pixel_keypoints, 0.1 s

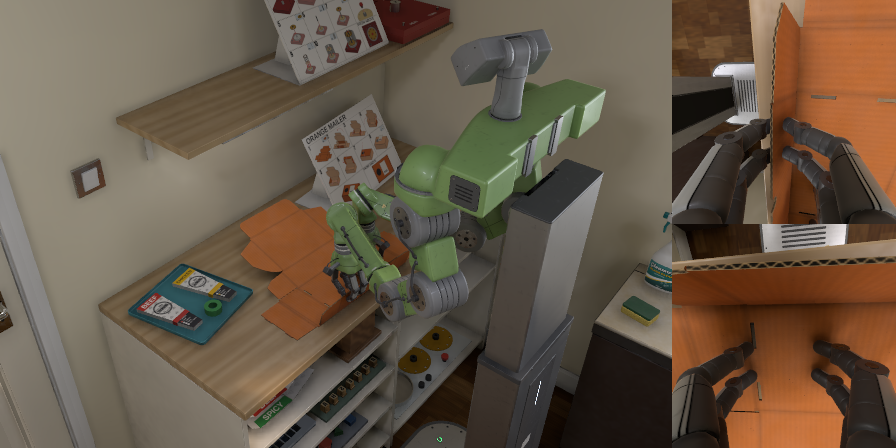R 91 127 2116, 4 78 62, -68 48 -56, 65, tips 18 -41 147, 18 40 146, -18 40 147, -18 -41 146. L 42 197 1966, 10 85 51, -73 -28 62, 0, tips 18 5 145, 18 -8 146, -18 -9 146, -18 5 145. Base. Camera 1357, 0 -81 -58

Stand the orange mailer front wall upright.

R528517501538551502518574500t500500499i500502501m500503501r500500499 L501545512507598506512600505t500477486i500536477m500537475r500471481 B500500500
